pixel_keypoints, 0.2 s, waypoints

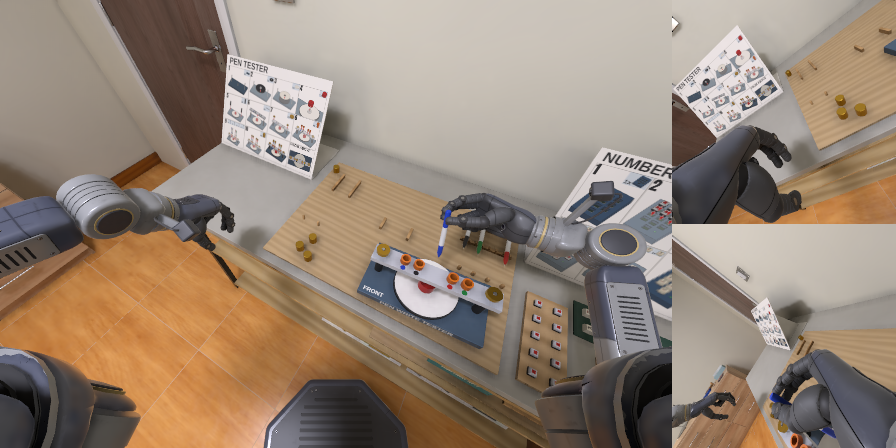R 220 -15 492, -99 15 2, -8 -66 75, 5, tips 15 36 124, 24 56 125, 6 57 125, -10 42 56, -22 41 51. L -261 26 569, 0 62 79, -38 73 -57, 38, tips 15 -20 125, 24 -74 125, 6 -73 125, -10 -40 66, -21 -39 59. Base. Head 0 52. Camera 591, 0 -62 -79

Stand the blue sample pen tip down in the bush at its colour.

R653466452596494412591481400t502513496i499494498m499495498r500500500l501499501 L360460501373533497392501504t500501500m500500500r500500500l500500500 B500500500 E503502
